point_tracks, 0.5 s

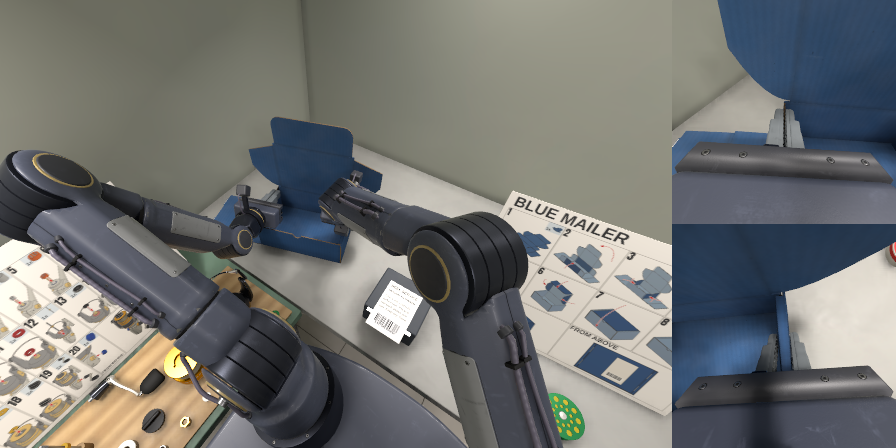R 32 4 796, 10 23 97, 96 23 -16, 16. L -171 -82 813, 25 -54 80, 96 21 -16, 2. Base. Head 33 52. Camera 666, 0 -62 -79
0: (343.5, 212.9, 0.680)
1: (340.5, 222.9, 0.799)
2: (353.2, 226.0, 0.793)
10: (253.4, 216.3, 0.716)
11: (277.5, 194.6, 0.811)
12: (270.2, 193.0, 0.814)
base: (0.000, 0.000, 0.000)
head: (0.574, 0.907)

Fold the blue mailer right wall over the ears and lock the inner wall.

0: (344.2, 213.5, 0.682)
1: (343.9, 224.1, 0.800)
2: (352.4, 226.1, 0.796)
10: (254.0, 219.5, 0.724)
11: (277.7, 196.5, 0.817)
12: (271.1, 195.1, 0.820)
